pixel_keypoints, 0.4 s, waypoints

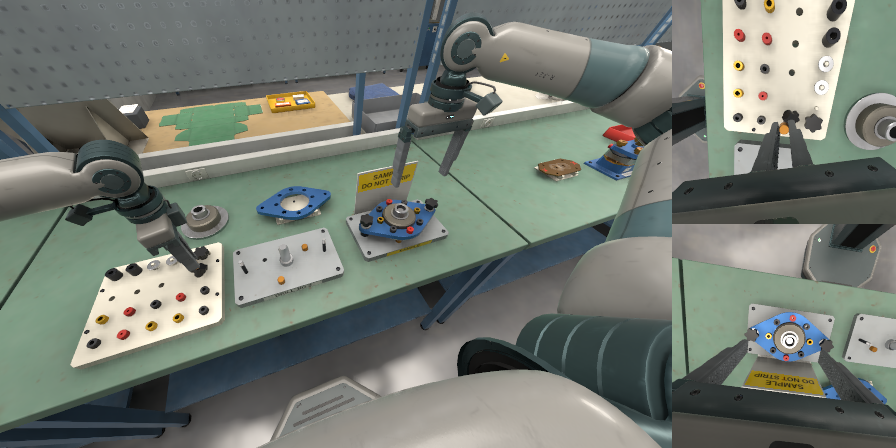R 211 -121 558, 0 67 74, -95 24 -22, 128. L -347 89 537, -1 67 74, -56 -62 56, 16. Base. Camera 527, 0 -67 -74

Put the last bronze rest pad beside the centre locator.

R599355499608418500557435499 L385484541403530526405538543 B500500500
